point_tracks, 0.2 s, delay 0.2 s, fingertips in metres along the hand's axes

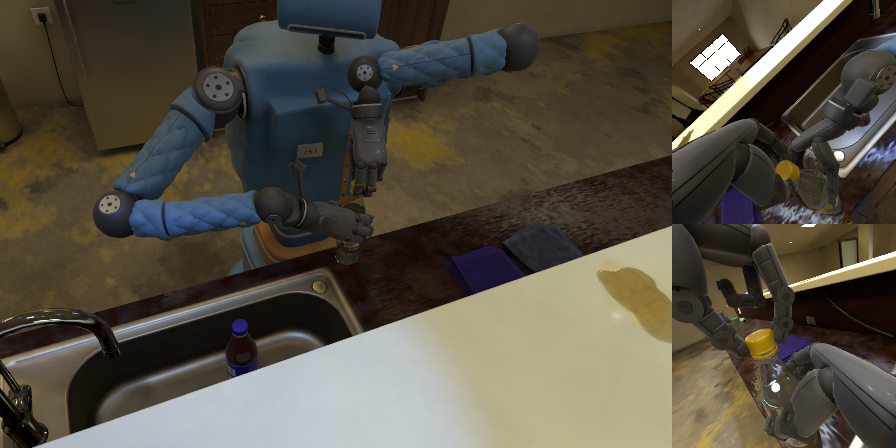R 40 -19 1125, 36 -6 93, 86 42 -30, 49, tips 17 13 123, 26 78 124, 6 80 124, -15 76 121. L 47 -85 1055, -10 69 72, -23 -72 66, 22, tips 17 -28 123, 25 -67 125, 6 -66 124, -13 -40 60. Camera 923, 10 -70 -71
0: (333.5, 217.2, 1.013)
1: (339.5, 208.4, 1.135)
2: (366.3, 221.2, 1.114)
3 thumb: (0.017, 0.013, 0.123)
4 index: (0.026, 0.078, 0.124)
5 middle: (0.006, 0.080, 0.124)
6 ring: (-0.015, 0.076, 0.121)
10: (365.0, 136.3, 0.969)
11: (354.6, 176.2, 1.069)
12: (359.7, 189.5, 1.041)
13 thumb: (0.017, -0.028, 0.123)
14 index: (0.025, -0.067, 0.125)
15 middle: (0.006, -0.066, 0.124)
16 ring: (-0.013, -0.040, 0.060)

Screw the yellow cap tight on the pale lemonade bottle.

0: (334.1, 217.3, 1.013)
1: (342.7, 209.7, 1.133)
2: (363.7, 219.9, 1.117)
3 thumb: (0.020, 0.040, 0.118)
4 index: (0.026, 0.063, 0.121)
5 middle: (0.006, 0.072, 0.123)
6 ring: (-0.016, 0.072, 0.121)
10: (366.0, 136.3, 0.972)
11: (360.9, 179.3, 1.066)
12: (355.0, 186.3, 1.049)
13 thumb: (0.020, -0.054, 0.114)
14 index: (0.024, -0.053, 0.121)
15 middle: (0.006, -0.053, 0.119)
16 ring: (-0.013, -0.041, 0.057)
